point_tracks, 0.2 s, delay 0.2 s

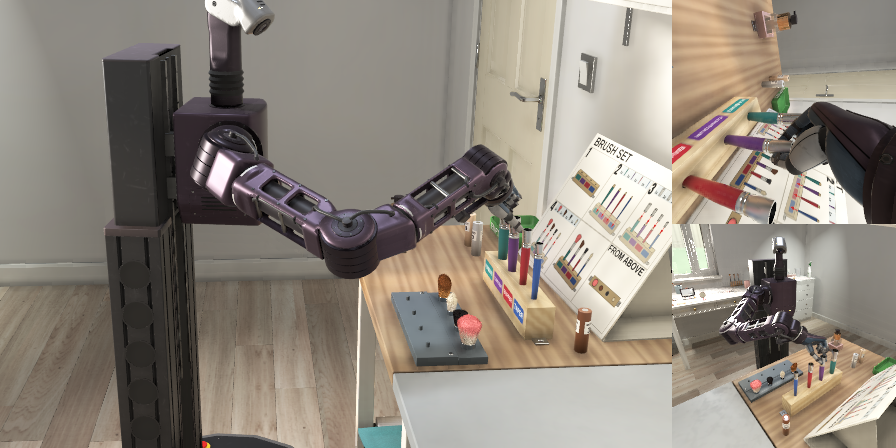R 328 3 1525, 63 68 37, -16 -35 92, 5, tips 10 26 104, 13 50 105, 6 38 53, -8 36 47, -18 35 43. Base. Camera 637, 1 -95 -32
0: (476.6, 178.7, 1.481)
1: (516.2, 227.1, 1.514)
2: (511.3, 222.3, 1.537)
3: (0.010, 0.026, 0.104)
4: (0.013, 0.050, 0.105)
5: (0.006, 0.038, 0.053)
6: (-0.008, 0.036, 0.047)
7: (-0.018, 0.035, 0.043)
base: (0.000, 0.000, 0.000)

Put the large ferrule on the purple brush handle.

0: (476.9, 180.7, 1.482)
1: (516.9, 229.9, 1.512)
2: (510.8, 223.9, 1.541)
3: (0.011, 0.021, 0.104)
4: (0.013, 0.055, 0.105)
5: (0.006, 0.038, 0.054)
